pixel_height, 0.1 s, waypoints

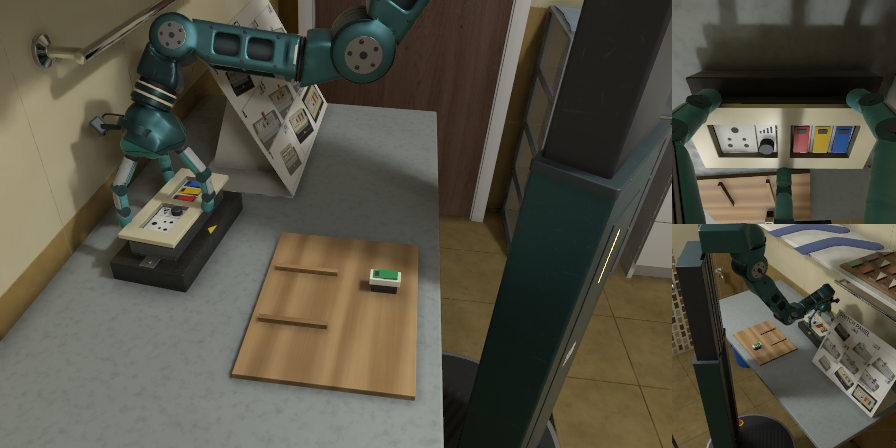R -252 490 733, 8 100 -3, 69 -3 72, 127, tips 0 -78 152, 67 39 152, -53 30 154. Base. Camera 572, 1 59 81, 100 -2 0

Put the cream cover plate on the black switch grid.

R170202075500500500486t500501501i498498501m523487499 B500500500
